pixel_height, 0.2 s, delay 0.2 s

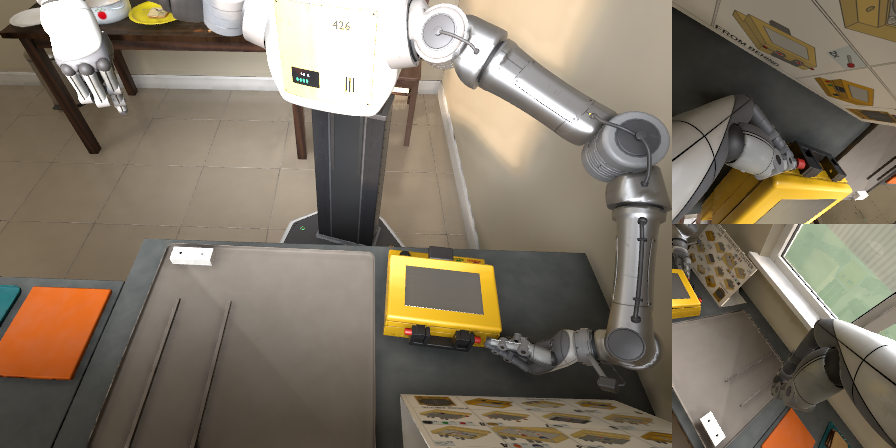R -348 371 554, 0 100 1, 38 1 -92, 0, tips 17 41 133, 20 54 135, 6 48 74, -11 45 66. L 312 774 328, -93 2 37, 1 -100 7, 0, tips 17 -44 135, 18 -55 136, 7 -47 74, -11 -44 66. Base. Camera 836, 0 77 64, 100 0 0

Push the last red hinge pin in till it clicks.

R118104465500500500501t501504499i500503500m500500500r500499501 L506345068500500500501t501487495i502512496m500499498r500500499 B500500500
